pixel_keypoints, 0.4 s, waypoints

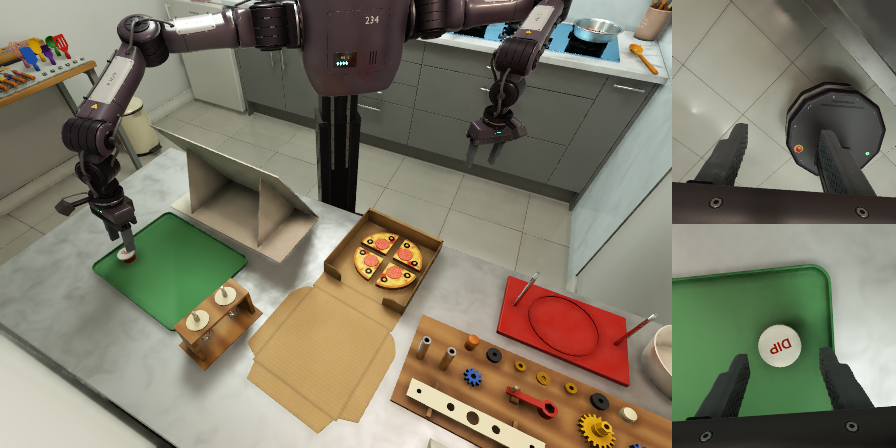R -547 43 894, -12 79 60, -83 -41 37, 58. L 407 -178 985, -1 68 73, -98 14 -14, 60. Base. Camera 750, 0 -68 -73

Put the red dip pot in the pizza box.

R275467498297535498279515499 L657348501629407501655402501 B500499500
